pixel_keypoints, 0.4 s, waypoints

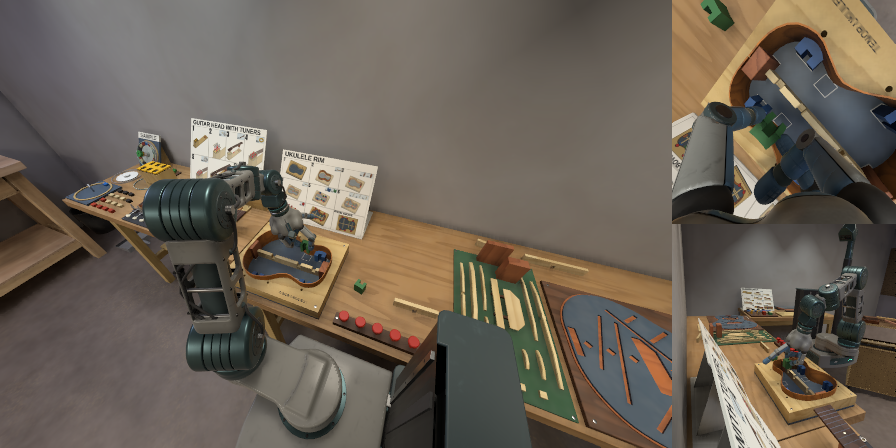R -130 73 783, 24 71 67, -91 -7 40, 25, tips 0 -46 158, -24 0 99, 0 -2 148, -126 0 136. Base. Head -69 43. Camera 694, 0 -73 -68

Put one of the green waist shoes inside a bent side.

R449509566465541565458540556t500512497i500500501m500487491 B500500500 E500500
